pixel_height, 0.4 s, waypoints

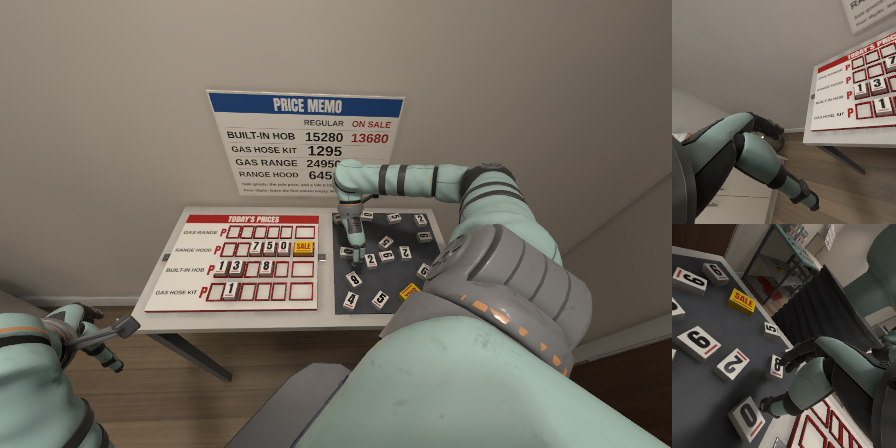R 76 561 384, -1 100 0, 15 0 -99, 48, tips 12 9 105, 18 70 105, 3 70 105. L -327 413 113, 0 100 0, 73 0 -69, 81, tips 13 10 103, 18 -89 104, 3 -90 105. Base. Head -47 47. Camera 631, 4 76 65, 100 -5 0

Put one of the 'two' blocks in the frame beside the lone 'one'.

R372254052500498500500t500500500i500500500m500500500 L103339218 B500500500
